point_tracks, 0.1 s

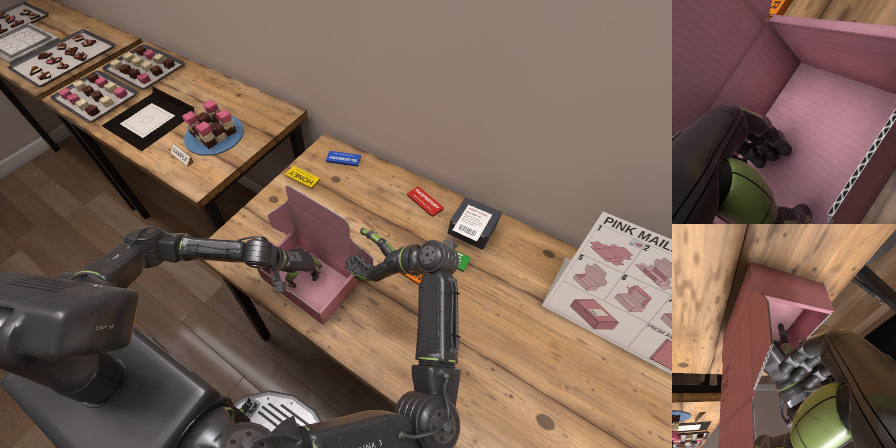R 61 54 947, -67 -51 54, -22 83 51, 63, tips 15 8 125, 21 86 126, 4 86 125, -13 86 122, -27 89 109. L -95 168 1164, 1 61 79, -90 35 -26, 51, tips 15 -14 124, 21 -78 125, 4 -81 125, -12 -81 121, -28 -83 110. Base. Camera 1842, -8 -60 -80
0: (397.3, 274.1, 0.882)
1: (364.4, 231.3, 0.926)
2: (355.8, 258.9, 0.969)
3: (0.015, 0.008, 0.125)
4: (0.021, 0.086, 0.126)
5: (0.004, 0.086, 0.125)
6: (-0.013, 0.086, 0.122)
7: (-0.027, 0.089, 0.109)
10: (299.7, 257.5, 1.070)
11: (292.1, 283.9, 1.155)
12: (314.0, 274.7, 1.174)
13: (0.015, -0.014, 0.124)
14: (0.021, -0.078, 0.125)
15: (0.004, -0.081, 0.125)
16: (-0.012, -0.081, 0.121)
17: (-0.028, -0.083, 0.110)
base: (0.000, 0.000, 0.000)

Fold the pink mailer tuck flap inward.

0: (397.0, 272.4, 0.885)
1: (365.7, 229.5, 0.933)
2: (354.9, 257.8, 0.969)
5: (0.004, 0.085, 0.125)
6: (-0.013, 0.087, 0.122)
10: (300.6, 259.8, 1.081)
11: (289.9, 286.7, 1.163)
12: (314.8, 276.7, 1.186)
14: (0.023, -0.096, 0.125)
15: (0.004, -0.083, 0.126)
16: (-0.012, -0.080, 0.121)
